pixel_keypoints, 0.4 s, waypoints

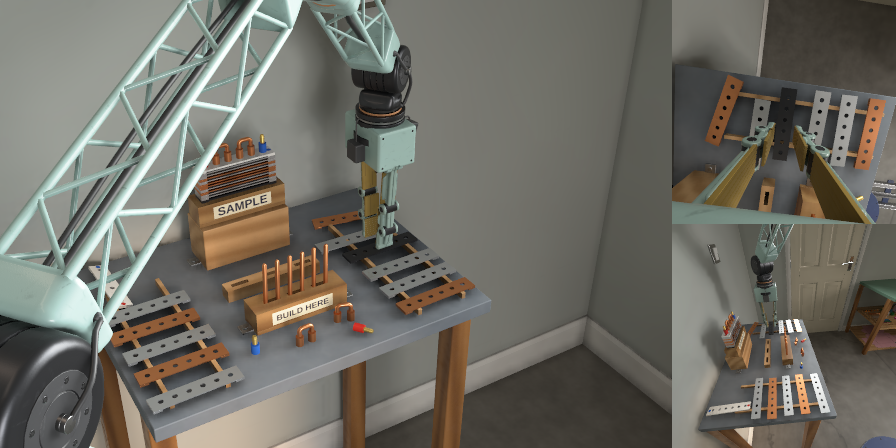R 81 12 1737, 0 85 53, 50 46 -73, 37. Base. Camera 1795, -1 -85 -53

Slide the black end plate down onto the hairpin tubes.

R539440504530509504546530504 B500500500
